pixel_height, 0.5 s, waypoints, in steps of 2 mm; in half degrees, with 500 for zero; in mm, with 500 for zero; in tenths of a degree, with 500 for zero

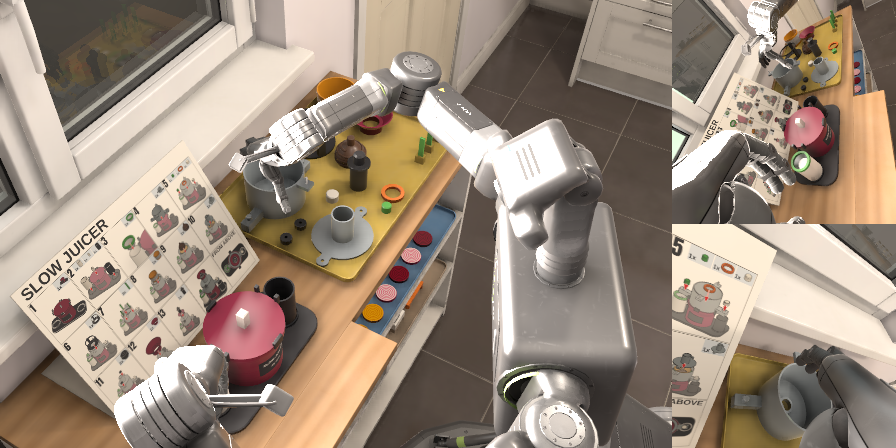R -130 978 990, 0 100 -1, -53 1 85, 96, tips 15 -34 108, 21 128 109, 4 128 110, -13 128 107, -30 124 85. L -146 804 429, 0 100 0, 7 0 -100, 30, tips 15 -25 124, 24 -69 125, 6 -69 125, -10 -40 66, -21 -39 60. Base. Camera 1957, 0 74 68, 100 0 0

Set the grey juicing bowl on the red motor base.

R271154466501524500499t500501499i501500499m500500500r500500500l500499500 L213408577500500500501t500500500i500500500m501500500r500500501l500500500 B500500500
